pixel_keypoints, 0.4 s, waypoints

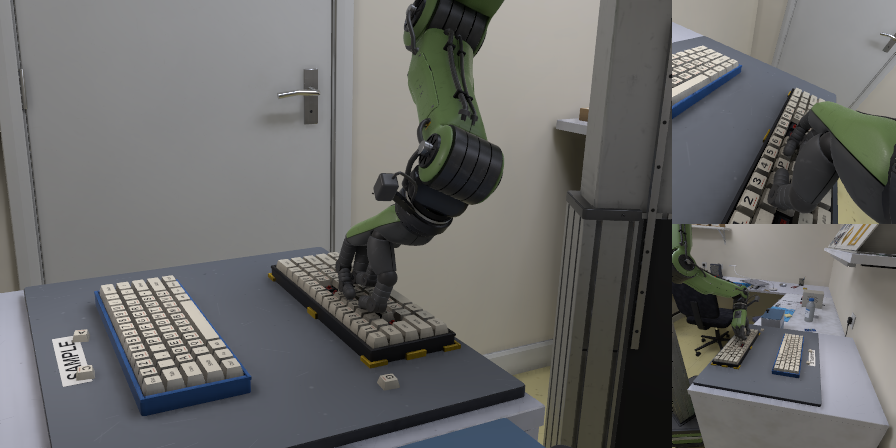R 24 98 856, -23 96 16, -44 -25 86, 11, tips 18 27 106, 18 62 108, 7 44 68, -10 42 61. Base. Camera 364, 1 -96 -28

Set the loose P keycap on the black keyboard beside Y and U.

R543476500526629498512614503t500498500i499508499m499500506r500499505 B500500500
